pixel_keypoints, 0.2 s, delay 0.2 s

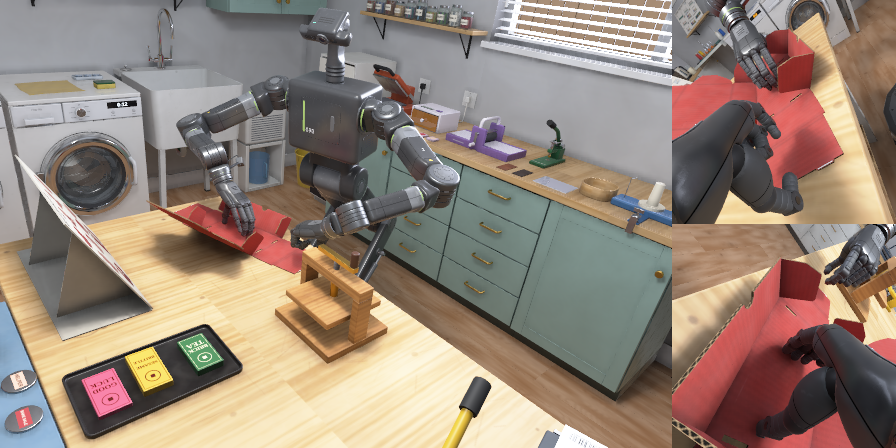R -301 5 1520, -14 92 36, 83 31 -46, 85, tips 15 -5 124, 21 95 125, 4 95 125, -12 97 122, -28 97 106. L -86 81 1380, -27 80 54, 79 51 -35, 29, tips 16 -17 107, 15 -79 112, 6 -43 74, -10 -40 66, -21 -39 60. Base. Camera 1522, 10 -88 -46

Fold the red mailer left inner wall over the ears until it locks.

R403452506390500503412514508t500504501i500500500m500500500r500500500l500500500 L479492501476552500460536502t500502499i501501496m500500501r500500500l500500500 B500500500
